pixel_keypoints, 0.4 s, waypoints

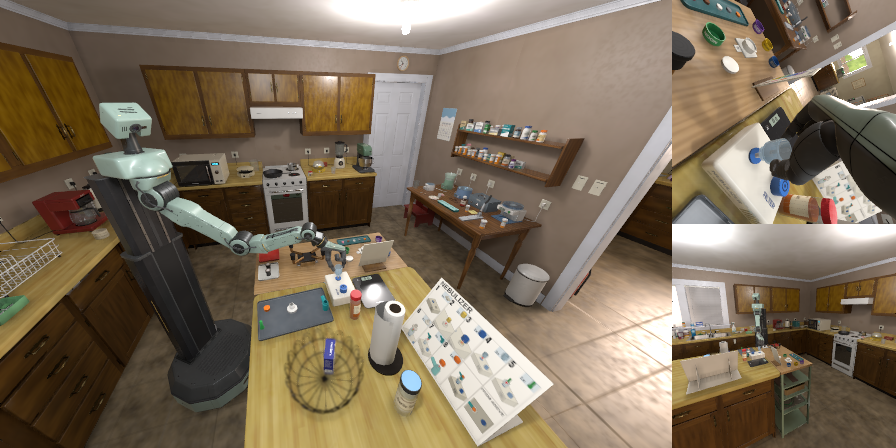R 12 224 1177, 18 96 20, 88 -25 41, 21, tips 20 29 148, 20 83 150, 8 54 76, -13 52 68. Base. Camera 1822, 1 -87 -49

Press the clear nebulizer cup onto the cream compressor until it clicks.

R497531501499565503504562497t501518496i502483496m500500500r500500500
